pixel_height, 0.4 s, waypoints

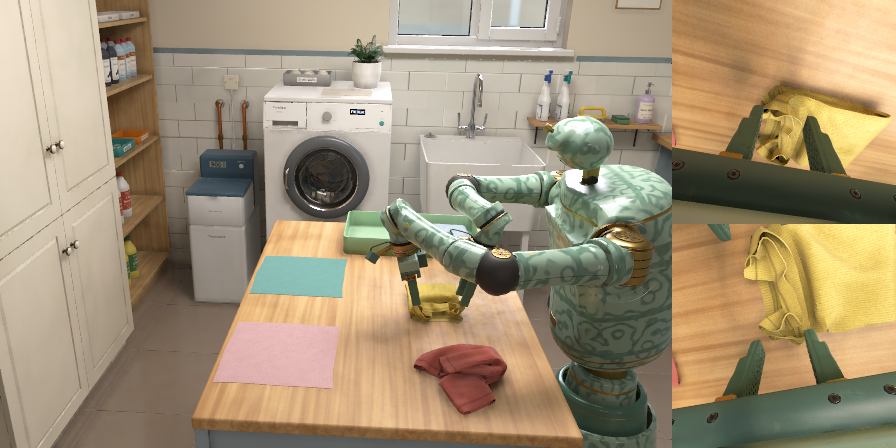R 324 715 1374, -24 97 1, 1 -1 100, 44. L 204 714 1374, 23 97 1, 2 -1 100, 44. Base. Camera 778, 0 36 93, 100 -1 0

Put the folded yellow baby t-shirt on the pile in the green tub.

R443294053 L393294071500500500500 B500500500
